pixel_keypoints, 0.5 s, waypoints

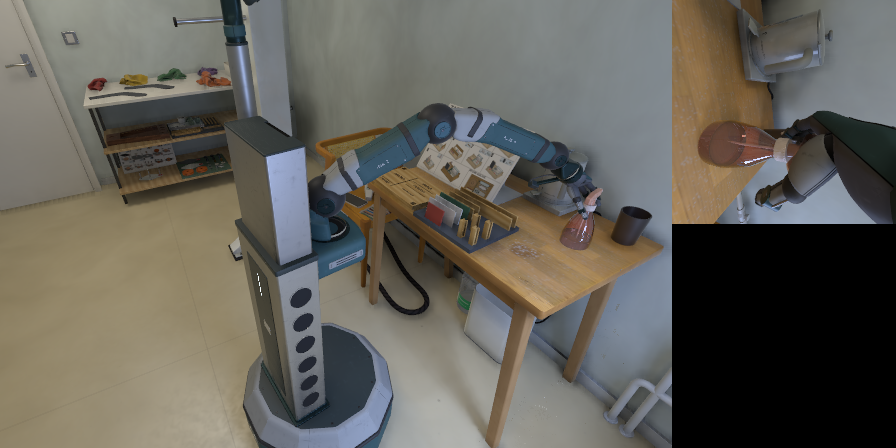R 755 -44 1097, 45 89 7, 70 -40 59, 76, tips 16 1 124, 24 90 126, 7 96 125. Base. Camera 1475, -2 -83 -56

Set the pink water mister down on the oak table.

R735422500746487498756466503t498494501i495496500m500512499 B500500500
